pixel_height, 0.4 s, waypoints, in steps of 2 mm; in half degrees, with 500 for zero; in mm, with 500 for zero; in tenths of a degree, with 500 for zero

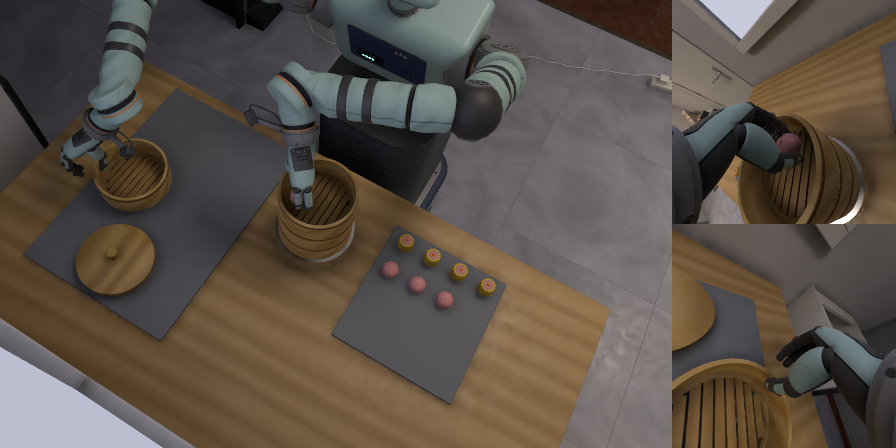R -421 1027 614, 0 100 0, -97 0 -26, 28, tips 13 19 105, 18 60 105, 3 60 105. L -3 934 518, 0 100 0, -24 0 97, 23, tips 13 -22 104, 17 -57 105, 3 -57 105. Base. Camera 1916, 6 89 44, 100 -7 0

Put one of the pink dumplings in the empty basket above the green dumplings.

R089168444500500500501t500500500i500499500m499500501 L298202476500500500485t500492498i500506498m500501499 B500500500
